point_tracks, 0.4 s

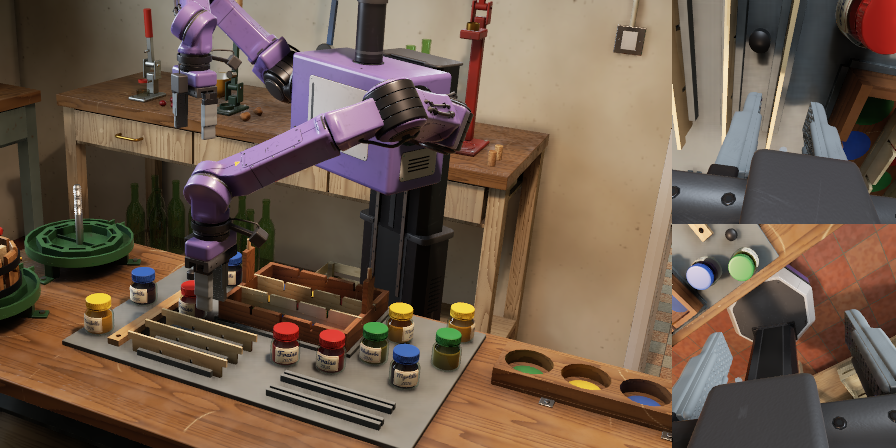R -293 -201 1801, -6 93 36, -65 -31 69, 94. L -221 133 1548, -5 93 37, 42 -32 85, 36. Base. Camera 789, 6 -93 -36
0: (193.4, 68.7, 1.758)
1: (208.7, 132.8, 1.762)
2: (178.9, 120.0, 1.841)
10: (210.4, 235.2, 1.504)
11: (219.1, 291.4, 1.572)
12: (202.1, 303.6, 1.524)
base: (0.000, 0.000, 0.000)

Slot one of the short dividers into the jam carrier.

0: (193.7, 68.6, 1.758)
1: (209.1, 132.7, 1.762)
2: (179.2, 119.9, 1.841)
10: (207.5, 235.8, 1.501)
11: (215.7, 292.2, 1.569)
12: (198.6, 304.3, 1.521)
